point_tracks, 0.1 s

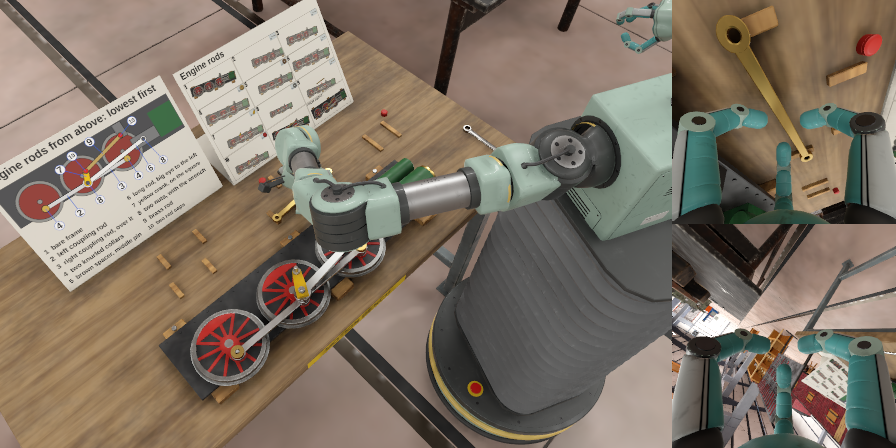R 720 -499 1337, -58 -17 80, -61 74 -28, 34, tips 0 -25 133, 22 13 133, -21 12 133. L -77 -76 1296, 0 34 94, -81 -55 20, 40, tips 0 28 132, 24 -14 133, -24 -14 133. Base. Camera 1071, 0 -54 -84
0: (673.0, 18.3, 1.241)
1: (626.2, 17.9, 1.344)
2: (616.4, 31.5, 1.329)
3: (0.000, -0.025, 0.133)
4: (0.022, 0.013, 0.133)
5: (-0.021, 0.012, 0.133)
10: (300.3, 170.5, 1.183)
11: (293.5, 185.3, 1.302)
12: (313.3, 198.5, 1.290)
13: (0.000, 0.028, 0.132)
14: (0.024, -0.014, 0.133)
15: (-0.024, -0.014, 0.133)
base: (0.000, 0.000, 0.000)

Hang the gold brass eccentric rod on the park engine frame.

0: (673.0, 18.2, 1.241)
1: (626.2, 17.9, 1.344)
2: (616.3, 31.5, 1.329)
3: (0.000, -0.024, 0.133)
4: (0.021, 0.013, 0.133)
5: (-0.021, 0.013, 0.133)
10: (299.4, 168.0, 1.188)
11: (293.5, 186.0, 1.306)
12: (313.0, 199.2, 1.290)
13: (0.000, 0.028, 0.133)
14: (0.025, -0.014, 0.133)
15: (-0.025, -0.015, 0.133)
